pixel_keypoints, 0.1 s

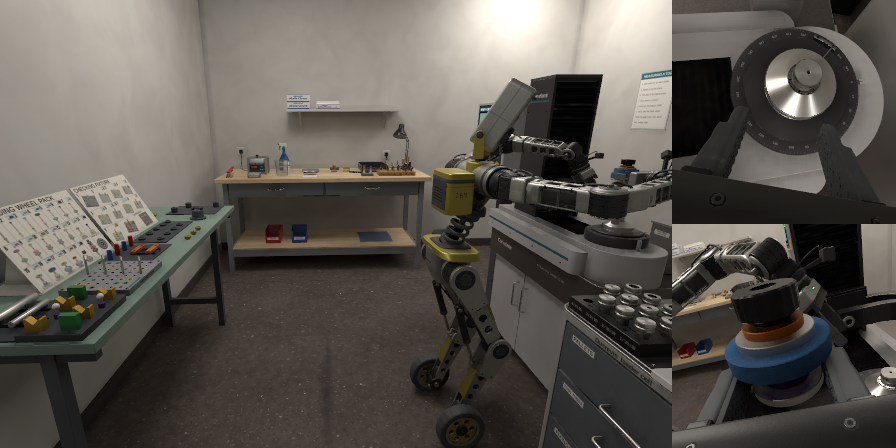R 1010 -171 1279, -1 -27 96, 100 -1 1, 51. L 1104 -131 1542, 55 83 6, -29 26 -92, 58. Base. Camera 501, 0 -96 -27

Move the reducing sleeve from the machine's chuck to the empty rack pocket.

R813433499775424499792424499 L757424482776462481768457481 B500500500
